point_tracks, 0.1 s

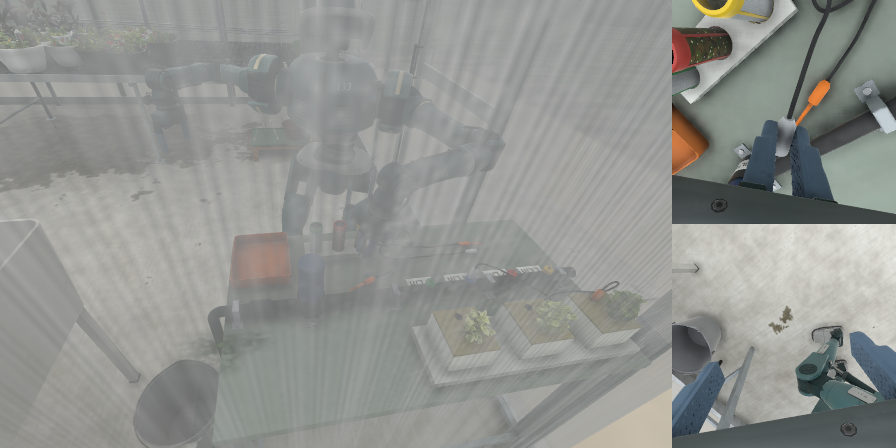R -565 -289 1111, -6 77 63, 24 -61 76, 110. L 69 63 764, -24 71 66, 73 58 -36, 13. Base. Camera 644, 6 -77 -63
0: (166.1, 107.6, 1.035)
1: (163.8, 149.4, 1.062)
2: (186.7, 134.4, 1.160)
10: (380.0, 212.6, 0.685)
11: (368.6, 253.0, 0.758)
12: (358.2, 244.6, 0.770)
base: (0.000, 0.000, 0.000)

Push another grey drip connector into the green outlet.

0: (166.1, 107.6, 1.035)
1: (163.7, 149.4, 1.062)
2: (186.7, 134.4, 1.160)
10: (381.2, 204.2, 0.667)
11: (370.4, 243.2, 0.748)
12: (362.9, 239.4, 0.752)
